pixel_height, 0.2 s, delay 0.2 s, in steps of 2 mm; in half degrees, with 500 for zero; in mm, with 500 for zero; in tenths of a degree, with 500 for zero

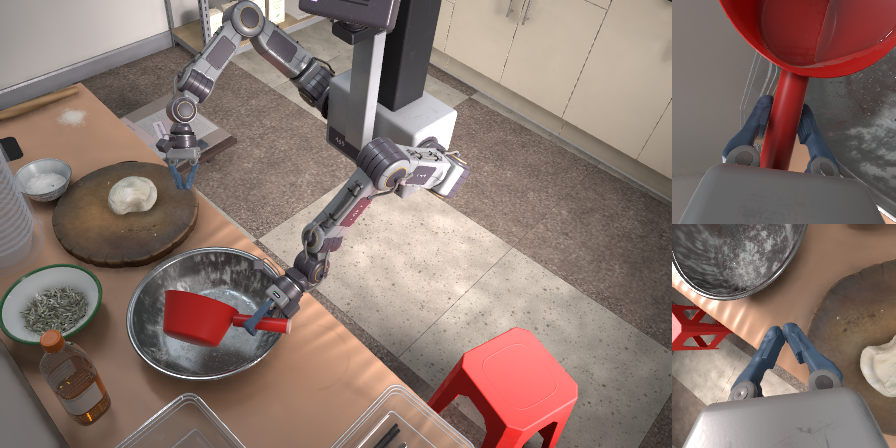R -310 996 1025, 4 79 -62, -100 6 1, 0. L -112 1038 657, -66 31 -68, 8 94 34, 22. Base. Camera 1897, 4 74 68, 100 -6 0

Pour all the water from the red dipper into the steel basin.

R183184451 L254314436470500508478
